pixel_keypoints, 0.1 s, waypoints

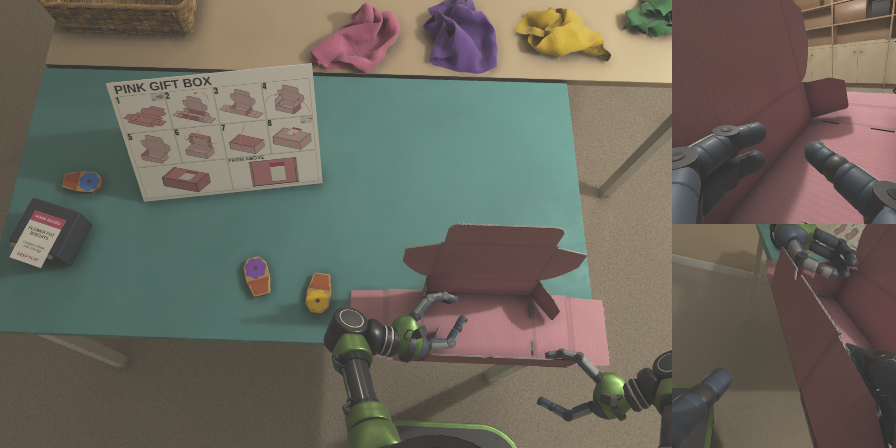R 435 316 1235, -88 -17 45, 18 -98 -3, 78, tips 0 -48 145, 12 48 146, -12 46 146. L 243 179 1248, 85 -42 31, 47 88 -9, 29, tips 0 24 146, 12 -22 146, -12 -22 147. Base. Camera 1309, 0 -36 -93

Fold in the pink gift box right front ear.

R774755500706762500715696500t500500500i500496500 L569673508621644504611616503t500500499i500500500m500500501 B500499500
